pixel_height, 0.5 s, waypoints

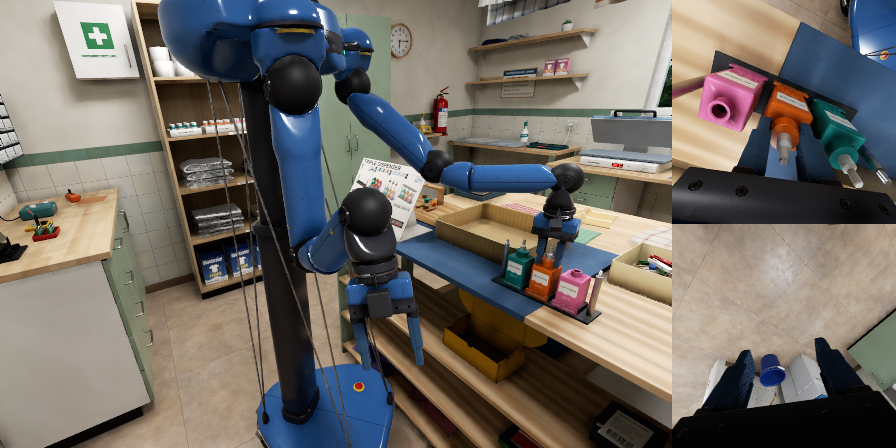R 65 374 392, 14 95 -29, 98 -18 -12, 69. L 548 442 786, 0 100 0, -70 0 72, 31. Base. Camera 555, -2 36 93, 100 5 0

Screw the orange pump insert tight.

R391355181 L548260111500615500496 B500500500
